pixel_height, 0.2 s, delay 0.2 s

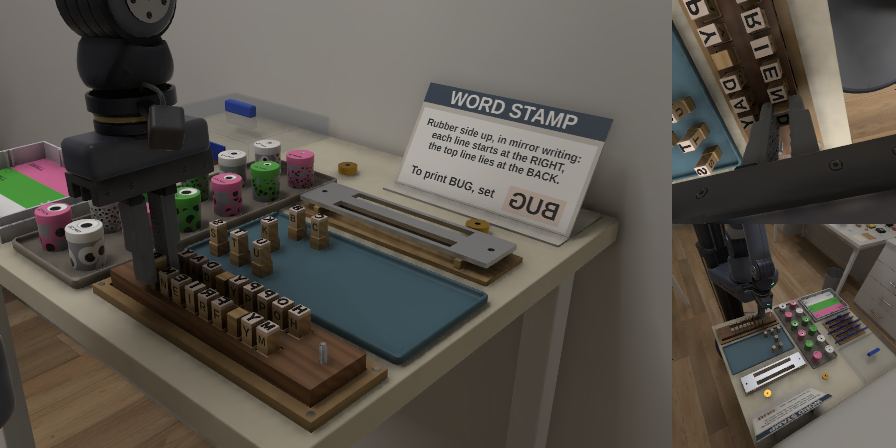R -153 288 546, 5 100 -5, -67 -1 -74, 12. Base. Camera 333, 0 41 91, 100 -1 0

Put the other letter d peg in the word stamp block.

R156272035500500500497 B500500500
